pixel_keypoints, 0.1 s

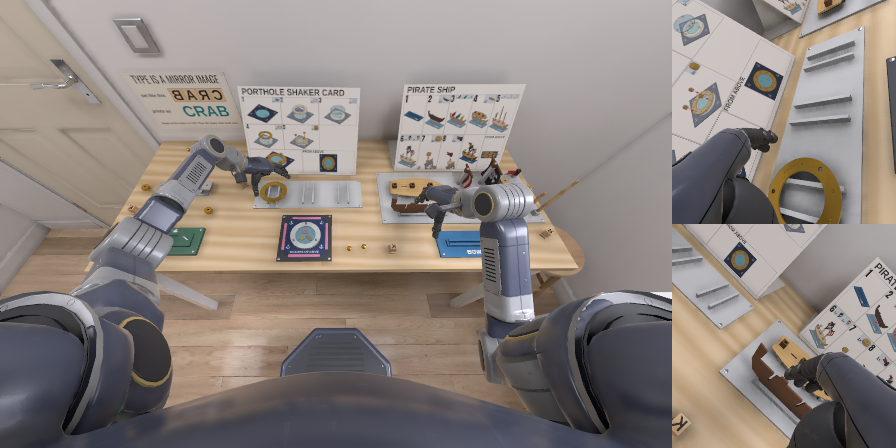R 256 -21 629, 0 53 85, -18 -83 52, 96, tips 15 -12 123, 21 106 124, 4 106 125, -13 107 122, -28 104 102. L -238 -135 803, 1 52 85, -78 53 -32, 96, tips 15 6 124, 23 -122 116, 4 -123 122, -9 -37 59, -21 -38 54. Base. Head 0 58. Camera 666, 0 -53 -85

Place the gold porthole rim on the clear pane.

R607445500 L423406506t499501500i500500500m500501500r500500500l501500501 B500500500
